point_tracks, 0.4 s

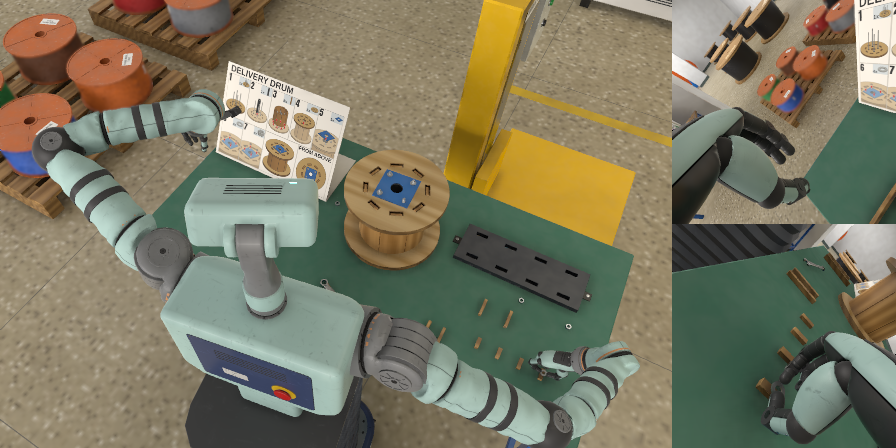R 506 363 1295, 0 57 82, -87 -41 28, 5, tips 15 26 90, 15 49 92, 6 36 58. L -335 -196 1292, 2 57 82, 72 56 -41, 27, tips 13 -20 104, 18 -59 105, 3 -59 105. Base. Camera 1289, -1 -57 -82
0: (558.7, 353.3, 1.196)
1: (546.4, 373.9, 1.291)
2: (536.6, 368.9, 1.298)
3: (0.015, 0.026, 0.090)
4: (0.015, 0.049, 0.092)
5: (0.006, 0.036, 0.058)
10: (185.5, 105.9, 1.193)
11: (203.6, 147.7, 1.282)
12: (191.8, 138.2, 1.301)
13: (0.013, -0.020, 0.104)
14: (0.018, -0.059, 0.105)
15: (0.003, -0.059, 0.105)
base: (0.000, 0.000, 0.000)

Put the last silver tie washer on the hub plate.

0: (561.4, 350.1, 1.182)
1: (548.1, 370.8, 1.277)
2: (539.5, 366.4, 1.283)
3: (0.015, 0.028, 0.089)
4: (0.016, 0.047, 0.090)
5: (0.005, 0.036, 0.059)
10: (185.4, 105.9, 1.193)
11: (203.5, 147.7, 1.282)
12: (191.8, 138.2, 1.301)
